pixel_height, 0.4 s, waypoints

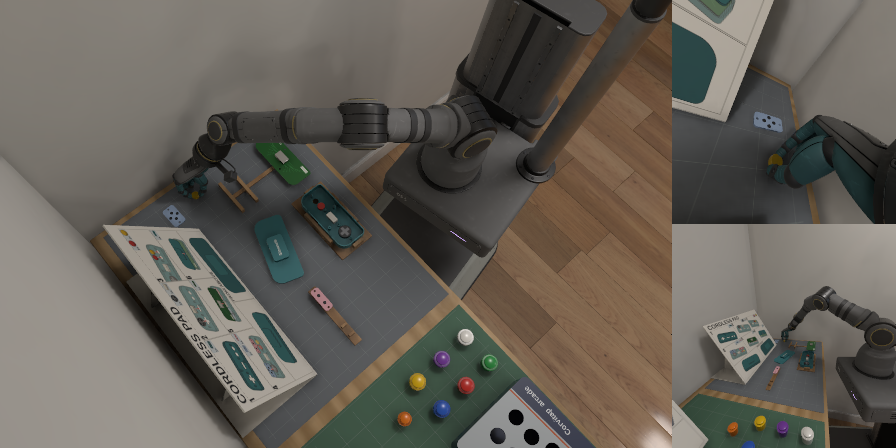R -289 1260 583, 4 99 -16, -98 0 -19, 6, tips 13 25 104, 13 51 105, 6 36 61. Base. Camera 1275, 3 93 38, 100 -3 0

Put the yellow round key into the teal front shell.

R193190031500500500494t501513497i502488496m500500496 B500500500
